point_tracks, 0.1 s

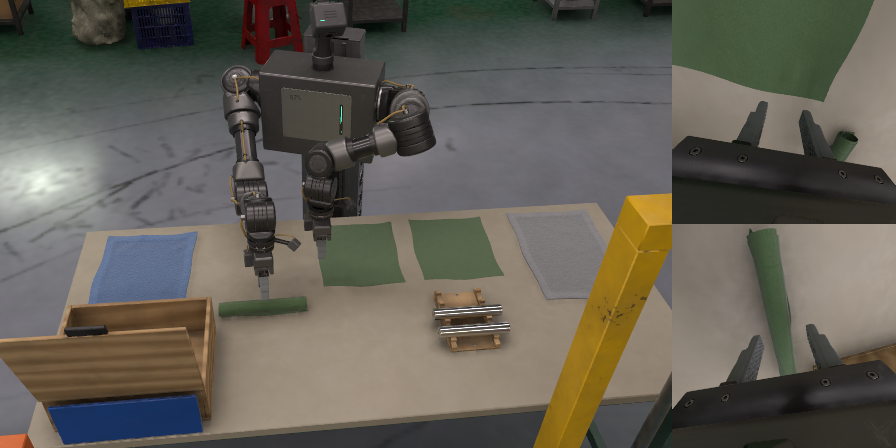R -188 169 1673, -1 90 43, 20 43 -88, 56. L -43 68 1792, -1 78 63, 11 62 -77, 42. Base. Camera 1259, 1 -78 -63
0: (260.6, 247.1, 1.621)
1: (260.9, 280.6, 1.707)
2: (264.0, 295.7, 1.640)
10: (319.6, 213.4, 1.717)
11: (320.6, 254.8, 1.768)
12: (318.7, 240.2, 1.816)
base: (0.000, 0.000, 0.000)

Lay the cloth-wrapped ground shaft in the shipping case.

0: (259.9, 249.5, 1.620)
1: (262.4, 280.9, 1.711)
2: (262.8, 297.4, 1.645)
10: (319.6, 213.4, 1.717)
11: (320.6, 254.8, 1.768)
12: (318.6, 240.2, 1.816)
